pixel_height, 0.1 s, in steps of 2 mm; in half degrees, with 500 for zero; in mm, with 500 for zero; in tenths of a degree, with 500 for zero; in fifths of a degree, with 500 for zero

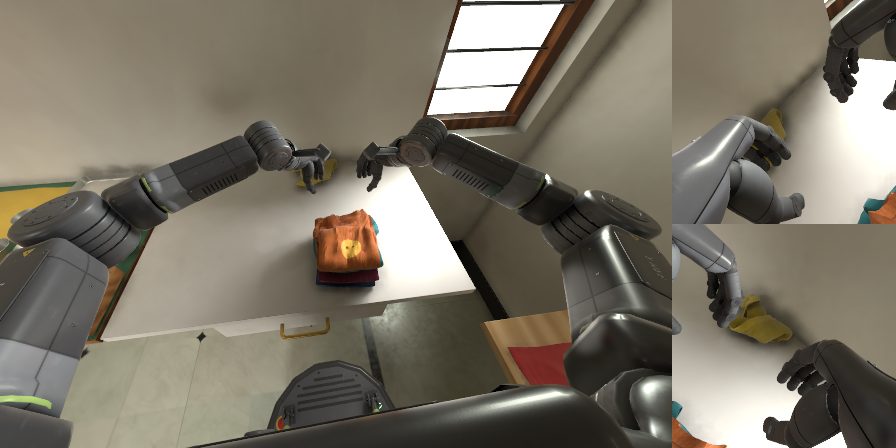R 87 415 507, -18 98 4, -35 -11 93, 40, tips 15 19 124, 21 75 125, 4 74 125, -12 75 122, -28 77 109. L -54 415 498, 18 98 6, -25 10 -96, 40, tips 15 -19 124, 21 -74 125, 4 -75 125, -13 -75 122, -28 -77 109. Base. Head -8 48. Camera 1382, 0 77 64, 100 0 0

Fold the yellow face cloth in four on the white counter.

R366180483500500500499t500500500i500500500m500500500r500500500l500500500 L316182483500500500501t500500500i500500500m500499499r500500499l500500500 B505509501
